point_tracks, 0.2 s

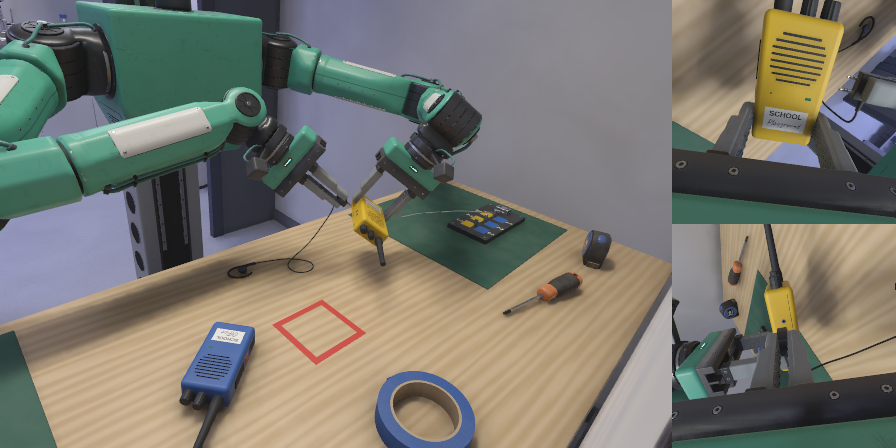R 3 -47 714, 75 59 29, -66 66 35, 8. L 67 -33 771, -63 69 37, -78 -55 -30, 57. Camera 1273, 9 -88 -46
0: (282.2, 151.4, 0.679)
1: (342.2, 190.2, 0.709)
2: (331.4, 201.5, 0.719)
10: (415.8, 157.5, 0.726)
11: (355.2, 193.4, 0.759)
12: (386.3, 216.7, 0.782)

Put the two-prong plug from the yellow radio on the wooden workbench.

0: (279.3, 149.1, 0.678)
1: (337.9, 189.7, 0.709)
2: (330.3, 197.7, 0.716)
10: (415.9, 157.2, 0.726)
11: (357.3, 194.6, 0.760)
12: (384.3, 214.9, 0.780)
